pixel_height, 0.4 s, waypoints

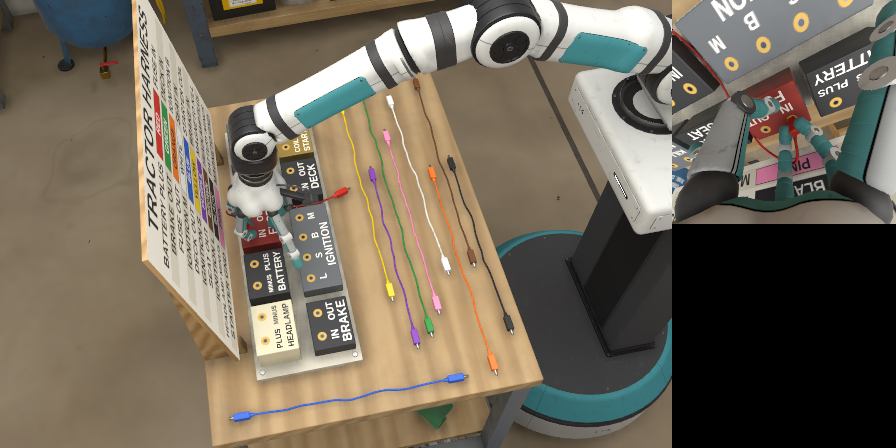R -195 1084 712, -9 100 -3, -93 -9 -35, 28, tips 0 -22 147, 112 -36 129, 11 19 147, -11 19 147, -112 -37 130. Base. Camera 1171, -4 84 55, 100 5 0

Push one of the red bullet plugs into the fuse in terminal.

R265222084500500500524t500484500i500500500m495516492r505514492l498499498 B500500500
